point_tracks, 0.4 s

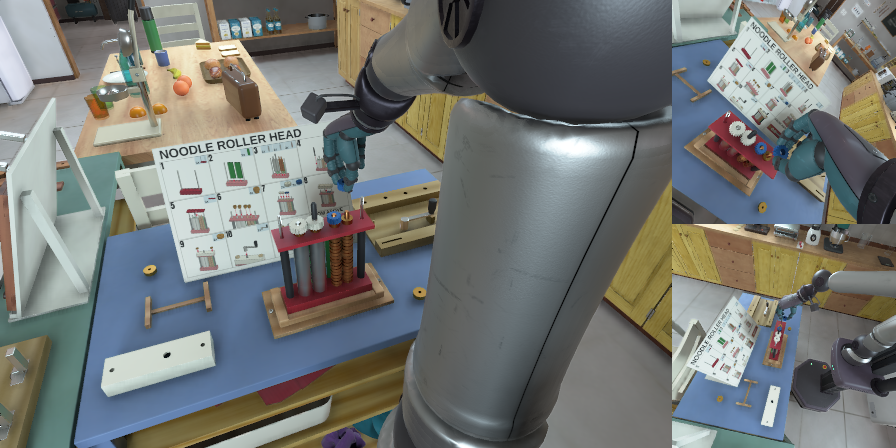R 13 -73 662, 3 80 60, -48 -51 71, 16, tips 16 32 124, 21 63 126, 4 64 125, -13 58 122, -27 60 109. Base. Camera 645, -3 -79 -61
0: (341.0, 109.7, 0.590)
1: (348.2, 184.3, 0.649)
2: (337.5, 174.9, 0.674)
3: (0.016, 0.032, 0.124)
4: (0.021, 0.063, 0.126)
5: (0.004, 0.064, 0.125)
6: (-0.013, 0.058, 0.122)
7: (-0.027, 0.060, 0.109)
base: (0.000, 0.000, 0.000)

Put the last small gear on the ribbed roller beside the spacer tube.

0: (341.8, 113.9, 0.603)
1: (346.6, 184.7, 0.667)
2: (340.6, 179.2, 0.682)
3: (0.016, 0.040, 0.122)
4: (0.020, 0.058, 0.124)
5: (0.004, 0.059, 0.123)
